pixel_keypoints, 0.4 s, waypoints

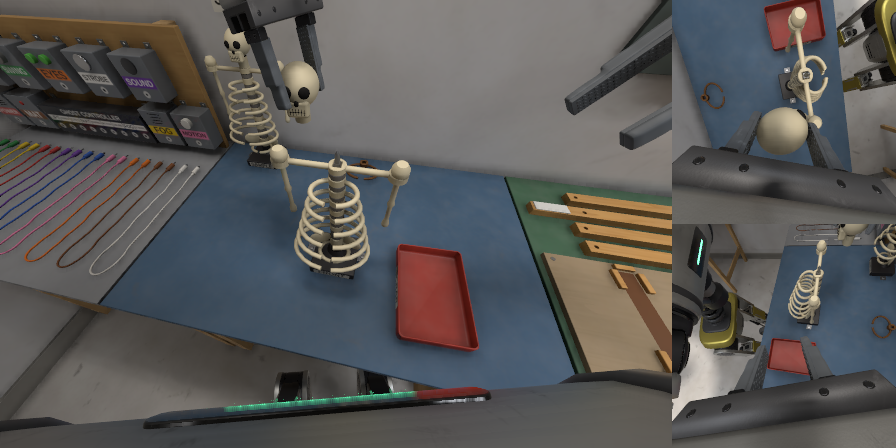R 230 -93 186, -64 54 55, -16 -79 60, 46. L -50 -188 313, 21 70 68, -59 65 -49, 62. Base. Head -4 53. Camera 470, 0 -60 -80

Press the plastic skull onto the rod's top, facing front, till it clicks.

R930102496811364501742306502 L471133344478353386516320376 B500500500 E500495
